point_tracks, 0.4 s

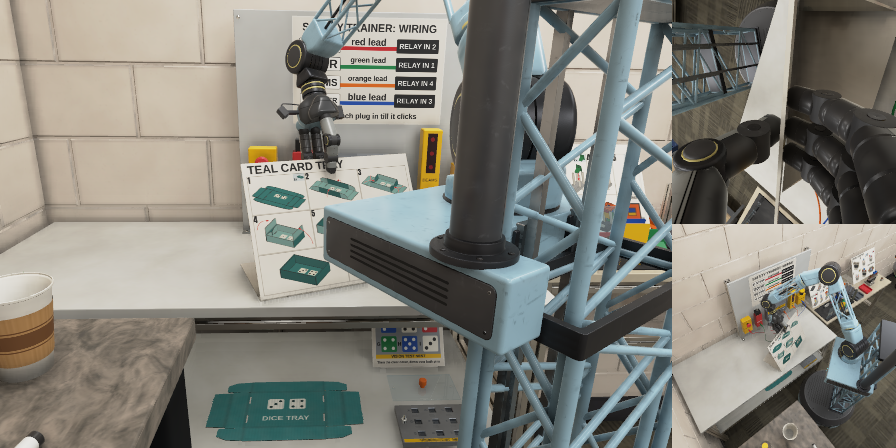R -18 -137 1147, 19 97 -18, -36 24 90, 0, tips 0 -12 175, 30 10 177, 0 9 178, -30 9 178. Camera 474, 1 -95 -30
0: (318.1, 118.0, 1.168)
1: (329.0, 163.7, 1.138)
2: (326.0, 166.6, 1.156)
3: (0.000, -0.012, 0.175)
4: (0.030, 0.010, 0.177)
5: (0.000, 0.009, 0.178)
6: (-0.030, 0.009, 0.178)

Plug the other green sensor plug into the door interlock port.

0: (313.4, 121.7, 1.197)
1: (324.0, 166.4, 1.168)
2: (321.2, 169.2, 1.186)
3: (0.000, 0.008, 0.165)
4: (0.030, -0.001, 0.173)
5: (0.000, -0.002, 0.173)
6: (-0.030, -0.002, 0.173)
